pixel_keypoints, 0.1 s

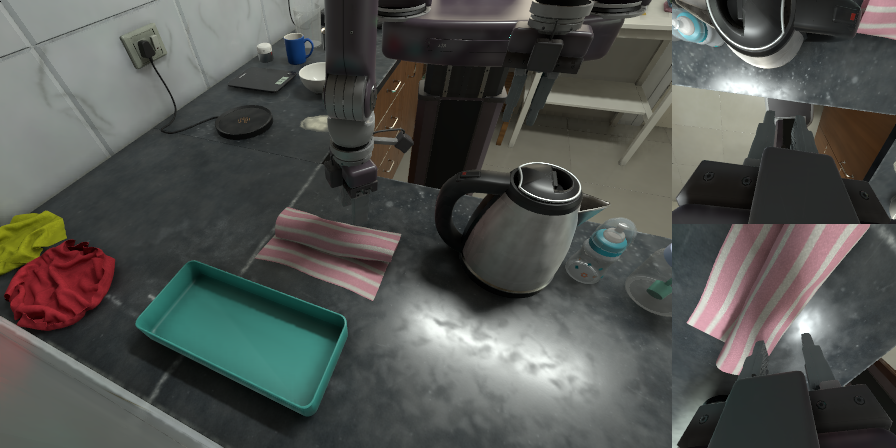R 35 -31 611, 7 67 73, -36 -67 65, 44. L 299 -179 514, 4 72 69, -90 -28 34, 24. Base. Camera 508, -7 -67 -74

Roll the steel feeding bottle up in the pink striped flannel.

R513412506523502506510471505 L714209500667332500697338500 B500500500
